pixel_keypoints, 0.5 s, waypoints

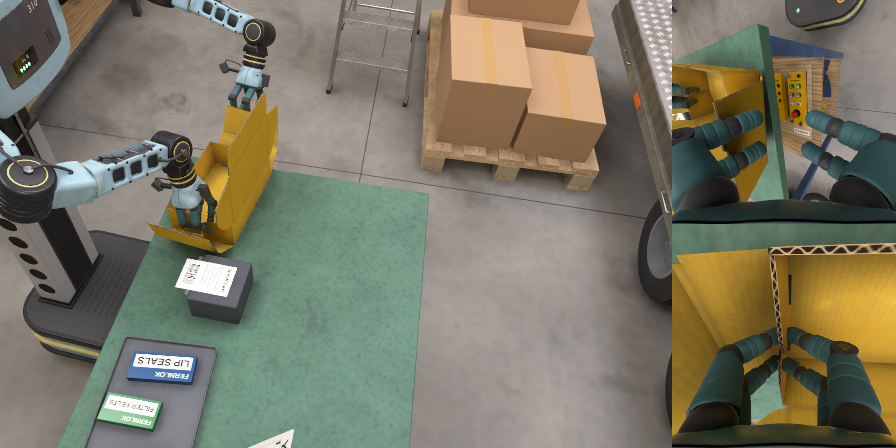R -316 1 1362, 15 73 67, 30 -67 67, 0, tips 19 -5 128, 19 8 127, -19 4 125, -19 -10 130. L -250 -292 1561, -23 93 30, 20 -25 95, 36, tips 19 26 111, 19 -26 111, -19 -26 111, -19 26 111. Base. Camera 1135, 6 -62 -78

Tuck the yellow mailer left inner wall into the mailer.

R351443502366506502369497502t500516491i500484492m500487492r500515493 L401292448397359452388364445t500500500i500499500m500499500r500501500 B500500500
